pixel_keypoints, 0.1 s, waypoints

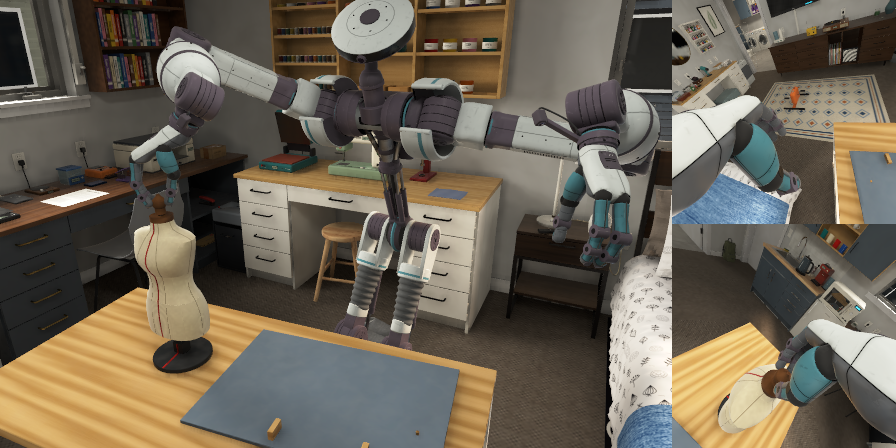R -407 -60 1098, 2 94 33, -100 -1 9, 22, tips 21 36 153, 35 78 155, 9 80 154. L 409 33 814, -22 92 31, -11 -34 93, 76, tips 21 -10 154, 30 -106 155, 6 -106 155. Camera 754, -2 -94 -35

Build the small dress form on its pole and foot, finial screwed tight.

R315382499327461496319459505t503514497i499493498m500495498 L765427500721511503754545497t500500500i500500500m500500500
